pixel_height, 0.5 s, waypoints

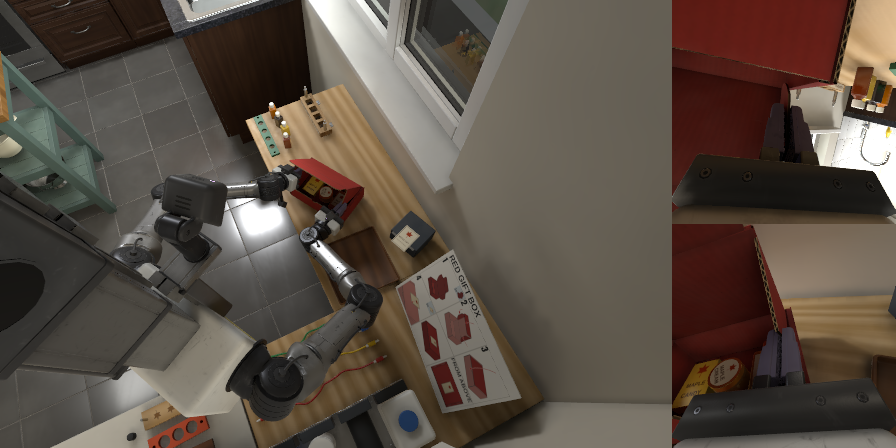R -12 1237 638, 63 3 78, 77 7 -63, 2. L -180 1217 779, 48 52 71, -84 3 55, 6. Base. Camera 1333, -3 91 42, 100 3 0

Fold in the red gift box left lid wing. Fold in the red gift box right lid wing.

R342206094501500500498 L295171121501501500507 B500500500
